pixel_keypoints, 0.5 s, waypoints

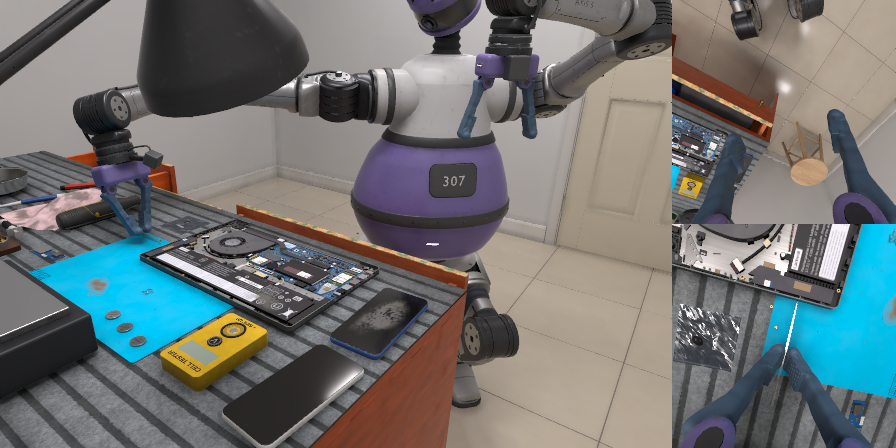R -358 7 868, 21 95 21, -61 30 -73, 1. L 269 -154 793, -1 92 38, 99 -4 13, 100. Camera 1126, 1 -92 -38

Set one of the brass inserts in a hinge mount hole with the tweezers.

R283415507307509500300513505 L669247500
